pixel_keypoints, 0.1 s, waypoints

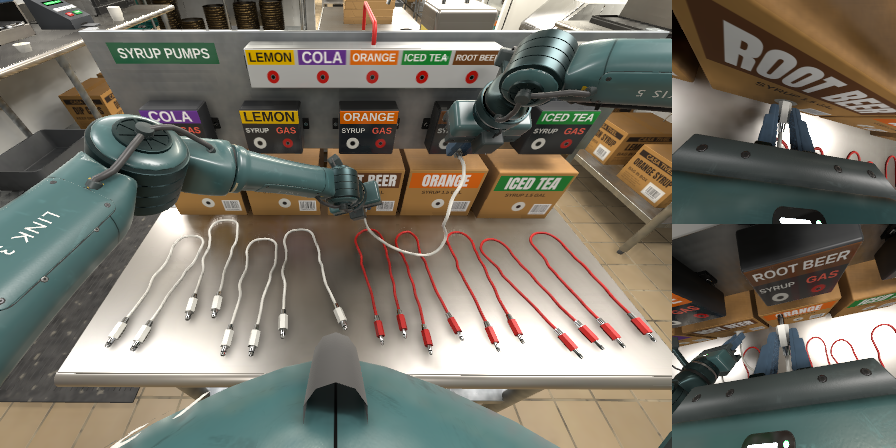R 232 -143 520, 1 16 99, 100 -1 -1, 16. L 68 -44 697, 28 11 95, 94 -23 -25, 16. Base. Head 0 46. Camera 520, 0 -70 -72

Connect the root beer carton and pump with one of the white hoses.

R654334505615387504626386504 L511455516528465513521468509 B500500500 E495496
